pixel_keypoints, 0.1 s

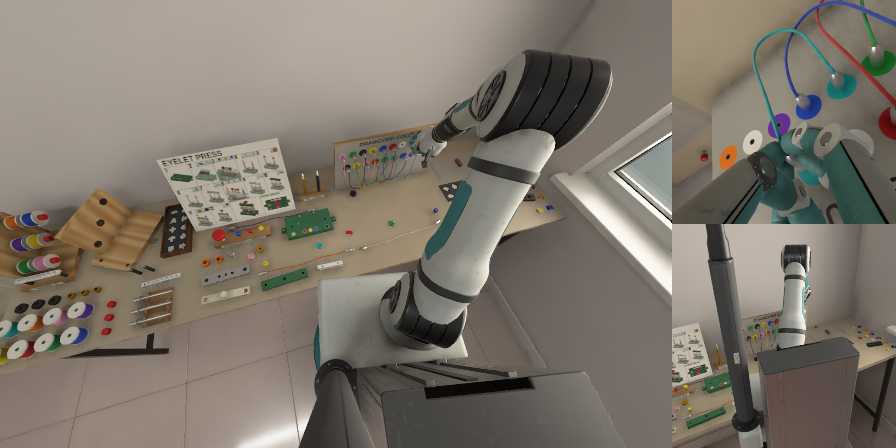R 323 -286 886, -12 5 99, -24 -97 2, 29, tips 0 28 100, 8 0 144, 11 15 143, -12 16 146, -7 0 144. Base. Camera 837, 0 -48 -88

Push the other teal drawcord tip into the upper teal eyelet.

R597371500582397500579385500t500500500i481502487m495501499r505497497l516503490 B500500500
